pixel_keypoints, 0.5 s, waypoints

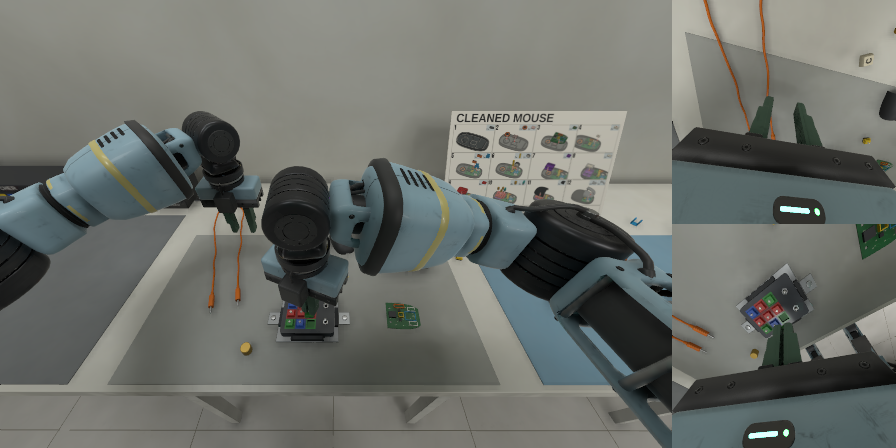R -43 136 401, -1 74 67, 92 26 -27, 2. L -210 5 545, 0 73 69, 100 0 0, 30. Base. Head 0 43. Camera 456, 0 -73 -68

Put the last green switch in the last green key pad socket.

R470570561470628547479633551 L392435500 B500500500 E500500
